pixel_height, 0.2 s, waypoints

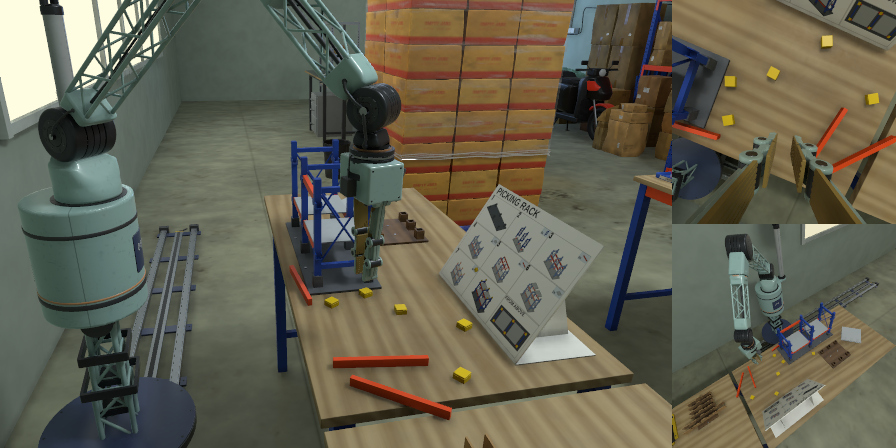R 71 480 967, -1 100 1, 45 2 -89, 24. Base. Camera 658, 0 37 93, 100 -1 0

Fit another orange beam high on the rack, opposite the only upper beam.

R375311106498531499500 B500500500
